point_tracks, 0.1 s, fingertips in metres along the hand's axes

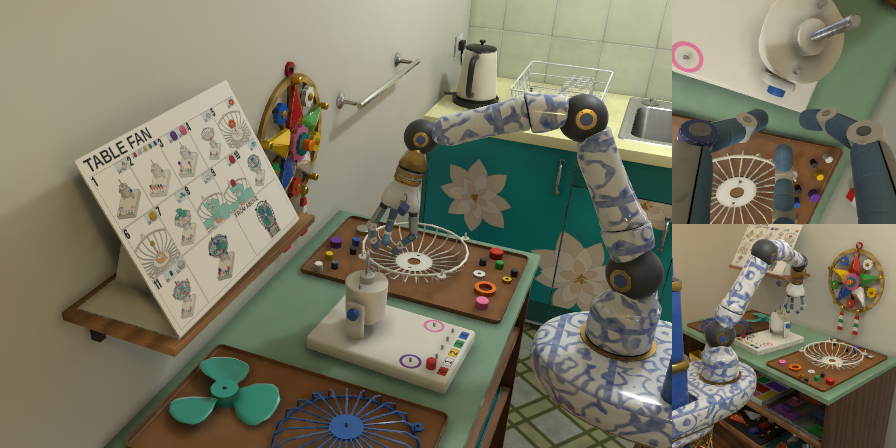R 111 44 1632, -27 91 33, -81 -40 43, 33, tips 0 -25 147, 21 12 146, -22 12 146. Base. Camera 1007, 2 -88 -47
0: (401.6, 193.2, 1.593)
1: (395.3, 248.0, 1.620)
2: (375.1, 238.1, 1.643)
3 thumb: (0.000, -0.025, 0.147)
4 index: (0.021, 0.012, 0.146)
5 middle: (-0.022, 0.012, 0.146)
base: (0.000, 0.000, 0.000)

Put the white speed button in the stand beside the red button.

0: (392.8, 185.4, 1.650)
1: (382.5, 238.3, 1.674)
2: (363.5, 227.6, 1.696)
3 thumb: (0.000, -0.024, 0.147)
